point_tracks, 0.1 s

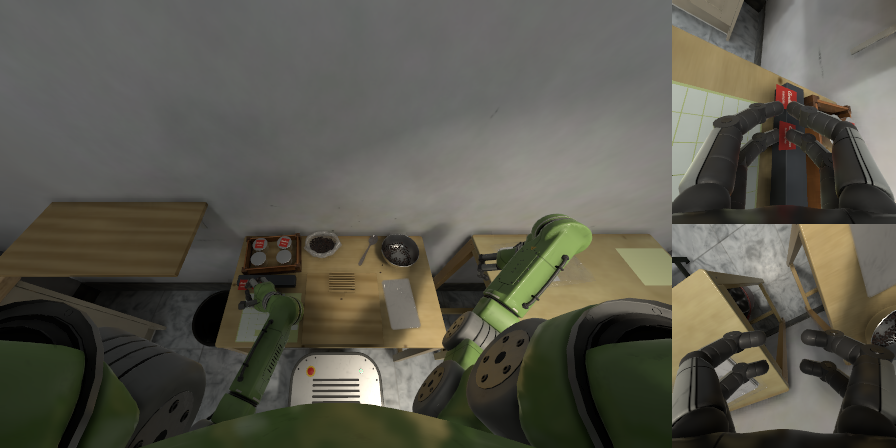R 492 167 700, 0 57 82, -90 -35 24, 34, tips 18 -25 131, 18 25 131, -18 25 130, -18 -25 130. L -305 235 816, -66 -4 75, 0 -100 -5, 2, tips 18 10 144, 18 -8 144, -18 -9 144, -18 10 145. Base. Head 0 55. Camera 858, 0 -57 -82
0: (518.4, 259.6, 0.602)
1: (501.8, 280.0, 0.694)
2: (483.3, 272.9, 0.707)
3: (0.018, -0.025, 0.131)
4: (0.018, 0.025, 0.131)
5: (-0.018, 0.025, 0.130)
6: (-0.018, -0.025, 0.130)
10: (265.7, 296.9, 0.726)
11: (251.3, 284.5, 0.815)
12: (251.4, 290.5, 0.816)
13: (0.018, 0.010, 0.144)
14: (0.018, -0.008, 0.144)
15: (-0.018, -0.009, 0.144)
16: (-0.018, 0.010, 0.145)
base: (0.000, 0.000, 0.000)
head: (-0.002, 0.959)

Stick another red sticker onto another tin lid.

0: (518.4, 259.6, 0.602)
1: (501.9, 280.0, 0.693)
2: (483.2, 272.9, 0.707)
6: (-0.018, -0.026, 0.131)
10: (264.2, 294.6, 0.709)
11: (249.7, 282.4, 0.798)
12: (249.8, 288.0, 0.799)
13: (0.018, 0.008, 0.144)
14: (0.018, -0.006, 0.144)
15: (-0.018, -0.006, 0.144)
16: (-0.018, 0.007, 0.144)
